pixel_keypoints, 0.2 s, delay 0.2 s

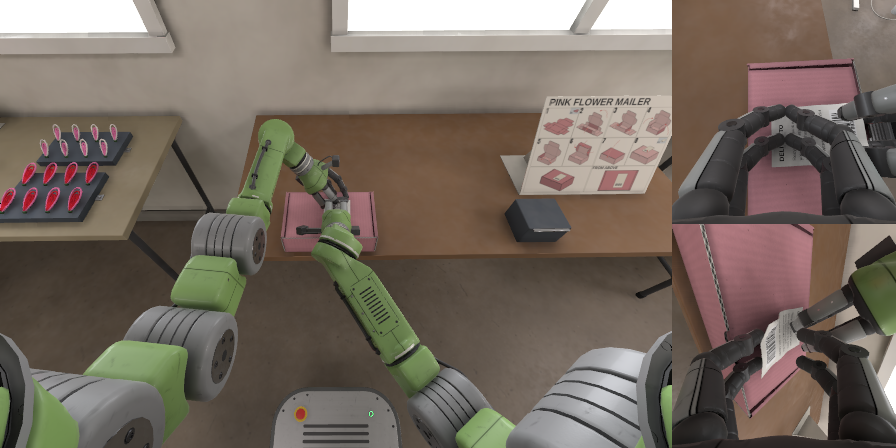R 1 -16 781, 0 -26 96, 0 -96 -26, 35, tips 18 -29 146, 18 22 146, -18 22 146, -18 -33 146. L 11 -71 838, 60 50 63, -8 82 -57, 0, tips 18 8 145, 18 -6 146, -18 -6 143, -18 9 144. Base. Head 0 55. Camera 1507, 0 -57 -82

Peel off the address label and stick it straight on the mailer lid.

R499509500499502498499477502t500503501i500506501m500506501r500507501 L476427505503468505503460505t500499499i500502499m500499502r500498501 B500500500
